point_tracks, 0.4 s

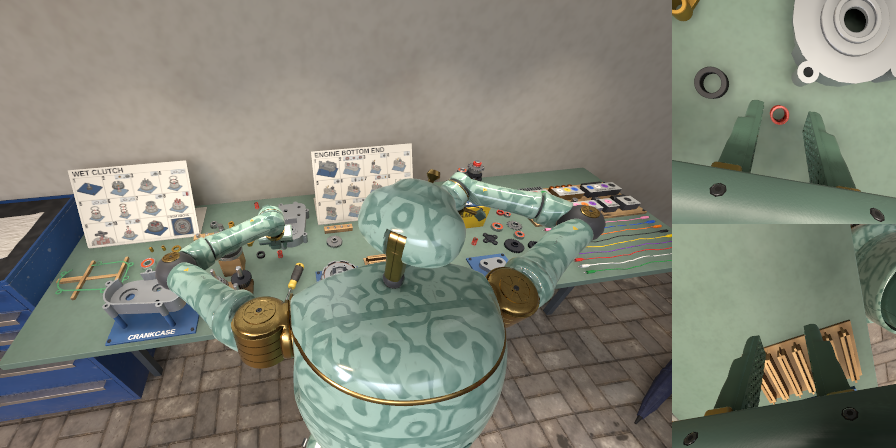R 329 59 982, -4 75 66, 3 66 -75, 34. L -209 75 1115, -6 40 91, 99 -11 12, 34. Base. Camera 865, -1 -75 -67
0: (448.5, 212.7, 0.902)
1: (435.5, 235.7, 1.002)
2: (440.2, 247.6, 0.962)
10: (273.7, 231.3, 1.005)
11: (285.0, 242.9, 1.118)
12: (270.1, 244.6, 1.111)
base: (0.000, 0.000, 0.000)

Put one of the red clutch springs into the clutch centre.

0: (470.6, 211.0, 0.950)
1: (456.5, 231.6, 1.053)
2: (453.4, 241.6, 1.018)
10: (275.0, 239.3, 1.027)
11: (286.0, 249.8, 1.140)
12: (271.3, 251.5, 1.134)
